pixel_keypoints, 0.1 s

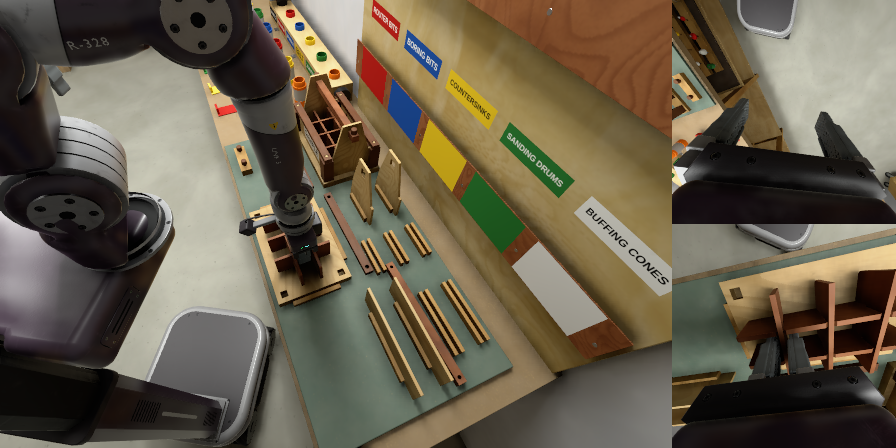R -74 64 685, 0 55 83, -38 -77 51, 18. L -613 -286 645, 0 55 83, -99 -11 7, 94. Base. Camera 679, 0 -55 -83

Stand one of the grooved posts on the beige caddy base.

R460494489468551491463530491 L151197500178289500229295500 B500500500
